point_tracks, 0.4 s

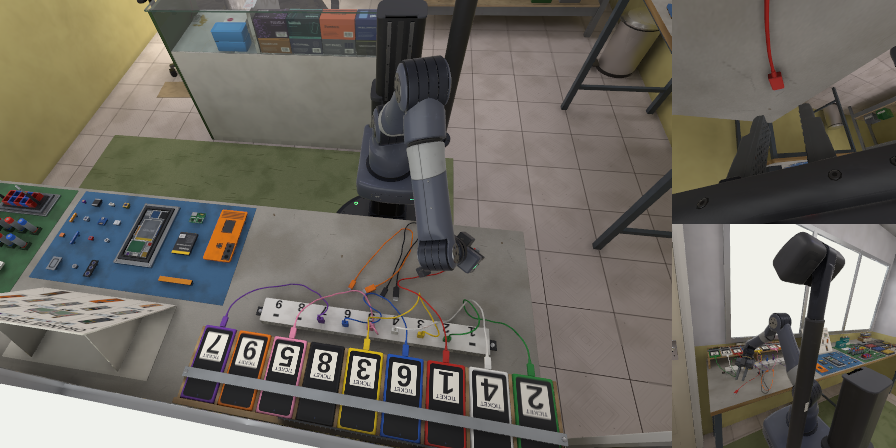R 339 63 921, 58 0 82, -66 -59 47, 31. Base. Camera 908, -8 -54 -84
0: (452.5, 250.1, 0.824)
1: (475.3, 253.6, 0.910)
2: (459.0, 241.3, 0.933)
base: (0.000, 0.000, 0.000)

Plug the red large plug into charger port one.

0: (448.9, 256.4, 0.861)
1: (472.1, 258.1, 0.946)
2: (456.8, 245.7, 0.969)
